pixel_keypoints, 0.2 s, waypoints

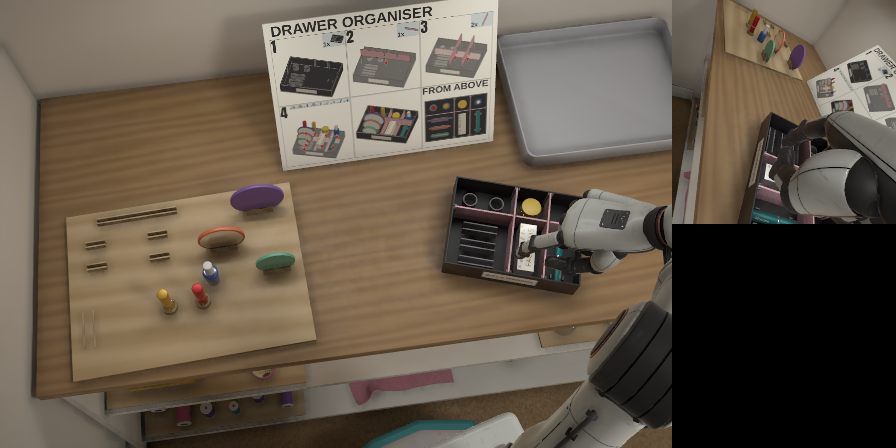R 405 68 1366, 1 40 91, -90 -39 19, 0, tips 46 105 141, 40 156 172, 8 56 95, -14 53 83, -31 54 78. Base. Camera 1391, -1 -41 -91

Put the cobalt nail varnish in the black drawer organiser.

R755517500764576495708541506t483402538i494492505m501559577r500502507l501500502 B500500500
